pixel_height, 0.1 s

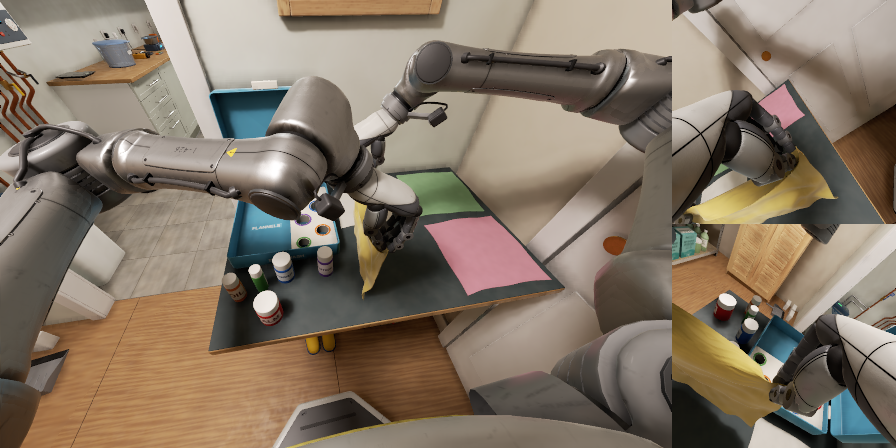R 54 304 440, -2 100 0, -99 -2 -17, 0, tips 16 33 134, 19 49 134, 7 49 135, -12 52 131. L 86 306 248, 2 100 0, -99 2 -17, 0, tips 18 -45 132, 25 -60 135, 6 -49 133, -12 -52 132. Base. Head -12 46. Camera 542, 0 72 69, 100 0 0

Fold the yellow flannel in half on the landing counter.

R358185216500500500500t502523492i502490496m499496497r500500500 L384249216500500500500t501485494i498512496m500503498r500499500 B500500500
